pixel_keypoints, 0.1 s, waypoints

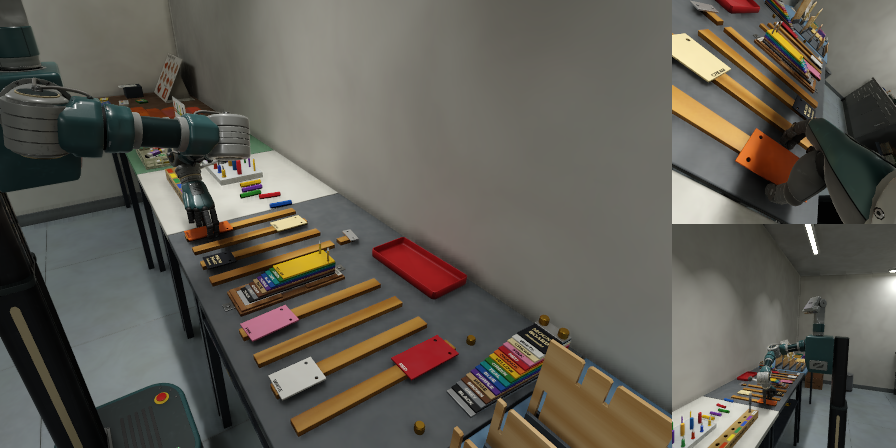R -367 12 1190, 0 89 46, 52 40 -76, 62, tips 15 8 125, 24 85 125, 6 86 126, -10 41 66, -21 39 59. Base. Camera 598, 0 -88 -47

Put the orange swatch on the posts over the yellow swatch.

R367447500369497497377512503t500504500i500495500m500495500r500500499l500500500 B500500500
